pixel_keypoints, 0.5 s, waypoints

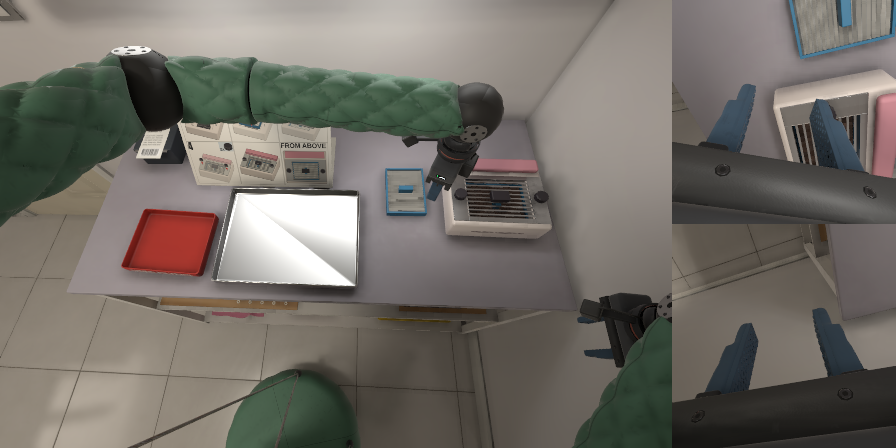R 480 212 567, 6 42 90, 11 -90 41, 49. L 222 -85 656, 5 42 91, 49 -80 34, 48. Base. Camera 775, -6 -42 -91

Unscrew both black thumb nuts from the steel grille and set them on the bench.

R783529610726575604746544578 L639388558635437530606440568 B500500500
